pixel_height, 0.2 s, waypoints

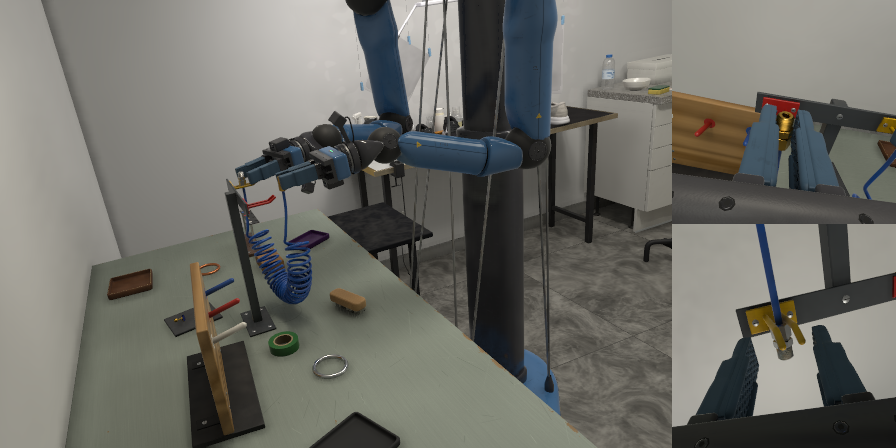R -238 302 1134, -80 11 -60, 60 0 -80, 46. L -141 289 1006, -93 11 -35, -35 0 94, 15. Base. Camera 622, -5 36 93, 99 13 0

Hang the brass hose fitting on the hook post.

R257167326500500500500 L278180334500499500486 B500500500
